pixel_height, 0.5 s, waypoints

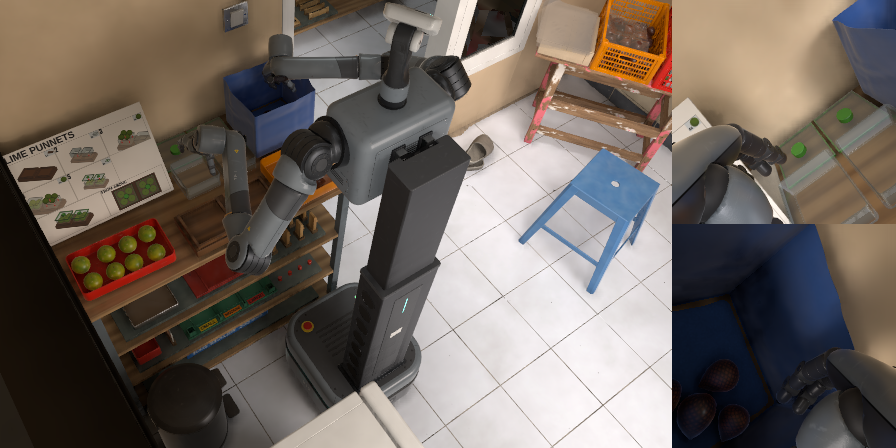R -60 1565 1631, 48 88 6, -72 35 60, 64, tips 16 6 124, 27 87 125, 6 87 124, -13 40 66. L -285 1537 1285, 1 100 1, 59 0 -81, 96, tips 17 13 122, 29 -106 123, 6 -107 125, -18 -107 121. Base. Camera 1726, 6 82 57, 100 -7 0

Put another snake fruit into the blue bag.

R289079241481454504501t500500500i500500500m500500500r500501499 L201157189t500500500i500500500m500500500r500500500 B500500500
